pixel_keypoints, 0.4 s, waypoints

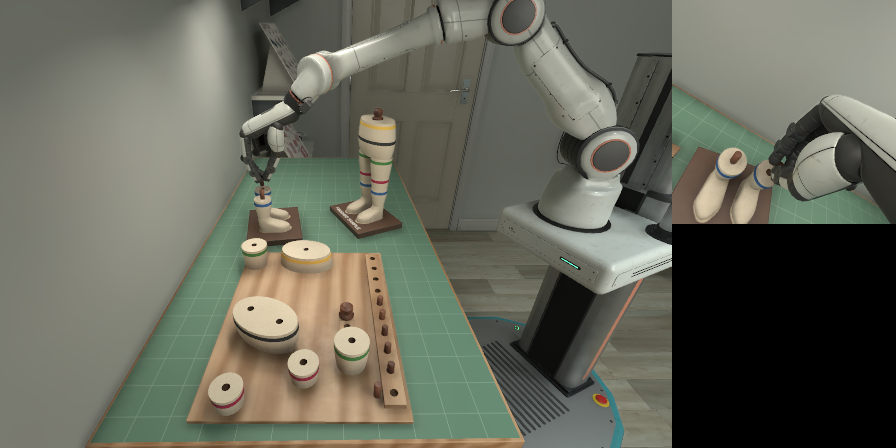R -193 -132 908, -8 86 50, -100 -9 0, 0, tips 22 59 176, 34 78 178, 8 72 176, -14 61 80, -31 60 72. Base. Camera 492, 1 -87 -50

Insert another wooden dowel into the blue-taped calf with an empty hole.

R427365504432431504424430504t500506498i498494498m500498499r500500500l501499500 B500500500
